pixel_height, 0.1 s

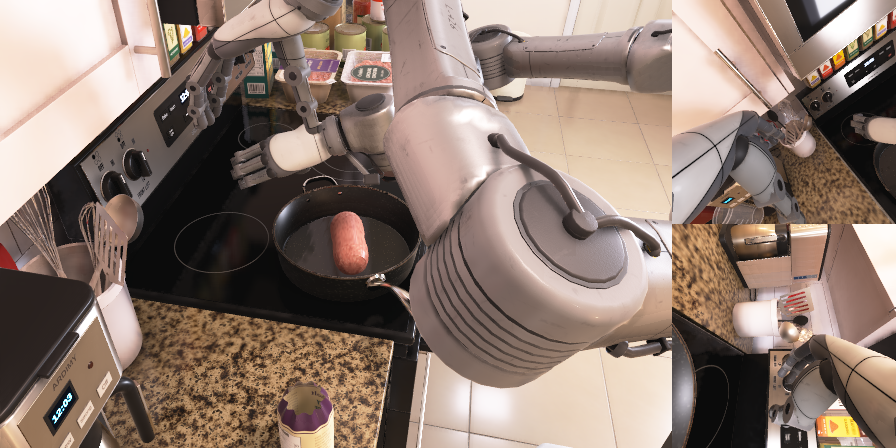R -139 559 837, -64 61 46, -71 -24 -66, 42, tips 14 22 134, 24 80 135, 6 80 135, -11 80 131. L -85 309 586, 0 100 0, 98 0 -21, 104, tips 9 10 133, 25 -112 135, 7 -113 135, -11 -113 131. Camera 756, 0 62 78, 100 0 0

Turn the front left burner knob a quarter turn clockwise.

R227170205522483511501t500500500i500501500r500500500 L261113447500500500500
